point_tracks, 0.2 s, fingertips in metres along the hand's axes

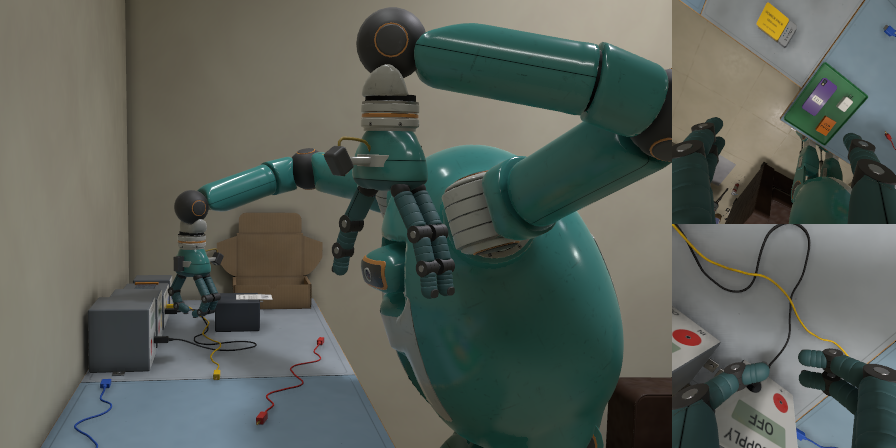R -309 197 1655, -1 99 11, 80 7 -60, 27, tips 0 -23 129, 12 22 131, -12 22 131. L 53 50 806, -2 99 10, -63 -9 77, 126, tips 0 75 145, 12 -74 147, -12 -74 147. Base. Camera 1224, 1 -99 -10
0: (191.0, 259.2, 1.642)
1: (184.1, 312.7, 1.669)
2: (199.1, 315.9, 1.640)
3 thumb: (0.000, -0.023, 0.129)
4 index: (0.012, 0.022, 0.131)
5 middle: (-0.012, 0.022, 0.131)
10: (387.9, 155.7, 0.794)
11: (340.6, 261.2, 0.862)
12: (436.1, 280.8, 0.750)
13 thumb: (0.000, 0.075, 0.145)
14 index: (0.012, -0.074, 0.147)
15 middle: (-0.012, -0.074, 0.147)
base: (0.000, 0.000, 0.000)

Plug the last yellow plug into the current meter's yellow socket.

0: (191.6, 259.6, 1.638)
1: (184.7, 313.3, 1.665)
2: (199.8, 316.4, 1.637)
10: (387.9, 156.0, 0.793)
11: (340.5, 261.6, 0.862)
12: (436.1, 281.3, 0.749)
